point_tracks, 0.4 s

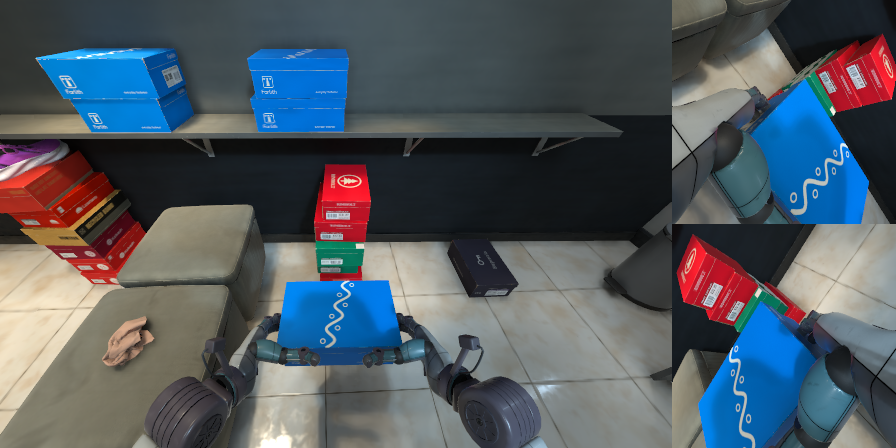R 91 256 568, -90 0 43, 43 -3 90, 119, tips 21 -44 130, 30 161 130, 6 162 130. L -75 254 567, 88 -2 47, 47 3 -88, 119, tips 21 44 130, 30 -161 130, 5 -162 130. Base. Head 0 42. Camera 1100, 0 -74 -67
0: (430.3, 345.8, 0.516)
1: (364.9, 349.2, 0.505)
2: (382.3, 322.7, 0.631)
3: (0.021, -0.044, 0.130)
4: (0.030, 0.161, 0.130)
5: (0.006, 0.162, 0.130)
10: (247.6, 347.1, 0.511)
11: (314.3, 348.0, 0.505)
12: (292.9, 322.2, 0.628)
13: (0.021, 0.044, 0.130)
14: (0.030, -0.161, 0.130)
15: (0.005, -0.162, 0.130)
base: (0.000, 0.000, 0.000)
head: (0.001, 0.733)

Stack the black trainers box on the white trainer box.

0: (425.9, 313.2, 0.485)
1: (357.7, 318.8, 0.460)
2: (372.2, 295.7, 0.591)
4: (0.031, 0.143, 0.141)
5: (0.007, 0.139, 0.141)
10: (248.0, 311.8, 0.484)
11: (316.9, 317.6, 0.461)
12: (300.6, 293.9, 0.591)
14: (0.031, -0.142, 0.141)
15: (0.006, -0.138, 0.140)
head: (0.004, 0.735)
